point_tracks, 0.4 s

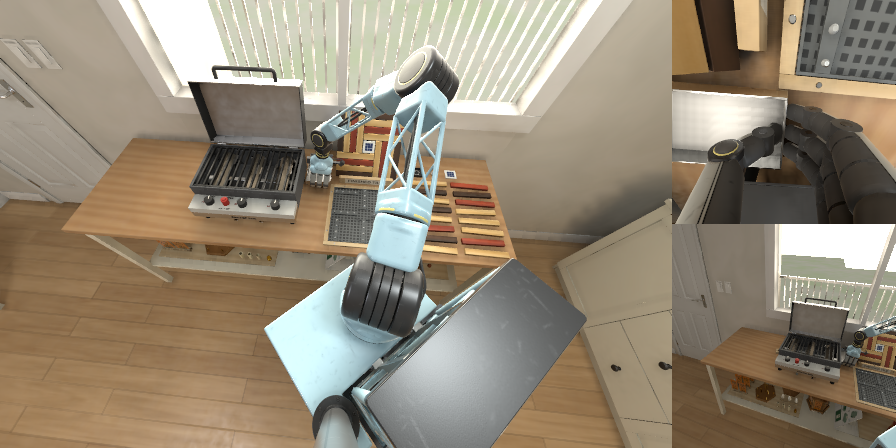R -80 -205 1217, -12 51 85, -5 85 -52, 0, tips 0 -12 175, 30 10 177, 0 9 178, -30 9 178. Base. Camera 954, 0 -53 -85
0: (320.3, 163.1, 1.115)
1: (318.7, 179.2, 1.222)
2: (318.3, 182.4, 1.212)
3: (0.000, -0.012, 0.175)
4: (0.030, 0.010, 0.177)
5: (0.000, 0.009, 0.178)
6: (-0.030, 0.009, 0.178)
base: (0.000, 0.000, 0.000)

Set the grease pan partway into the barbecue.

0: (318.4, 171.2, 1.088)
1: (316.9, 187.1, 1.195)
2: (316.5, 190.4, 1.184)
3: (0.000, 0.001, 0.169)
4: (0.030, 0.004, 0.175)
5: (0.000, 0.002, 0.175)
6: (-0.030, 0.002, 0.175)
